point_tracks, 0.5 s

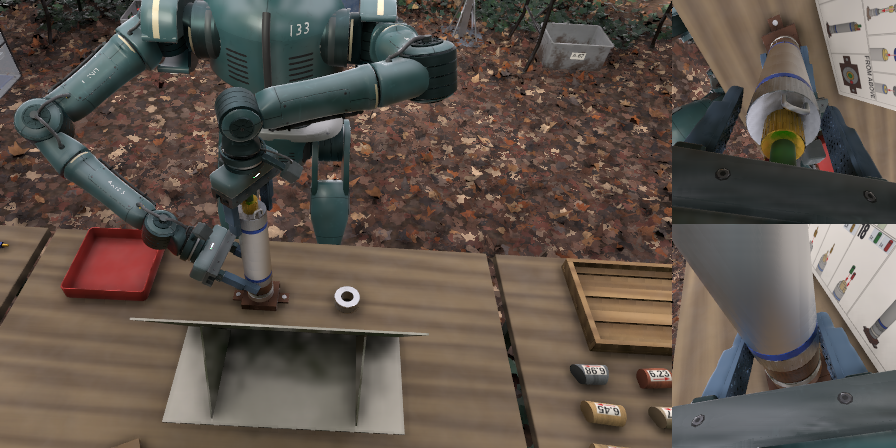R -155 103 991, 88 44 18, -22 70 -67, 53. L -147 -15 865, -4 68 73, -59 58 -56, 68. Base. Camera 1633, 4 -68 -73
0: (201.5, 248.6, 0.970)
1: (263.0, 260.9, 1.016)
2: (251.3, 289.1, 0.967)
10: (243.6, 161.3, 0.777)
11: (232.3, 229.2, 0.840)
12: (267.3, 200.5, 0.890)
base: (0.000, 0.000, 0.000)

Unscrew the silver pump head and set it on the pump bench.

0: (201.6, 248.5, 0.970)
1: (260.5, 267.0, 1.005)
2: (254.0, 282.5, 0.978)
10: (243.2, 161.5, 0.777)
11: (224.3, 218.3, 0.857)
12: (275.2, 211.1, 0.873)
